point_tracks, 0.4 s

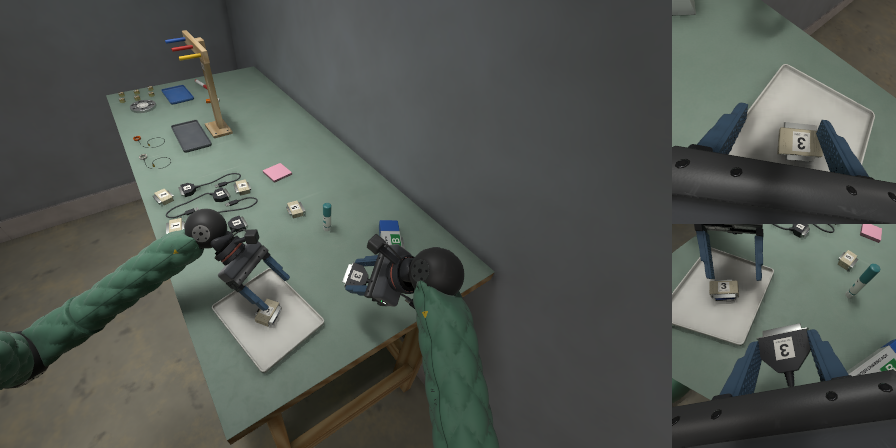R 46 112 738, -59 14 80, 35 -84 41, 53. L -146 156 804, 67 70 25, -44 64 -63, 80. Camera 748, 2 -71 -71
0: (396.8, 273.6, 0.642)
1: (350.5, 290.4, 0.723)
2: (361.5, 259.8, 0.753)
10: (235.0, 254.8, 0.775)
11: (260.5, 306.4, 0.773)
12: (284.2, 273.7, 0.836)

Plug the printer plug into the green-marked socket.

0: (407.9, 258.8, 0.665)
1: (361.7, 277.0, 0.743)
2: (370.5, 252.4, 0.773)
10: (274.7, 227.5, 0.806)
11: (288.4, 280.6, 0.812)
12: (316.8, 254.0, 0.862)
